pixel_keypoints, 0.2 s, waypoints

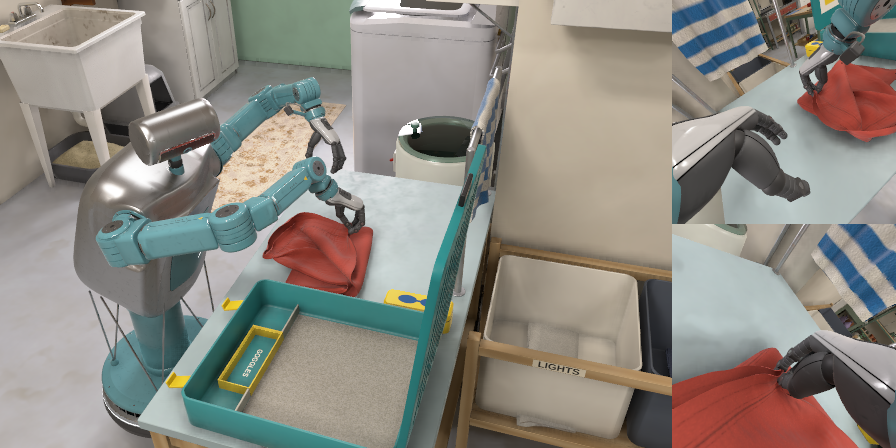R 37 11 1798, 1 82 57, 100 -4 4, 0, tips 13 52 120, 23 55 125, 3 50 123. L -43 -177 1934, -20 91 36, -87 -33 35, 70, tips 15 -4 124, 21 -89 125, 4 -89 125. Base. Camera 1893, -4 -82 -57

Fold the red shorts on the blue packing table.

R508442493505497493512496493t506519488i496478489m501492496 L493353500473405499497416501t500500500i500500500m500500500 B500500500
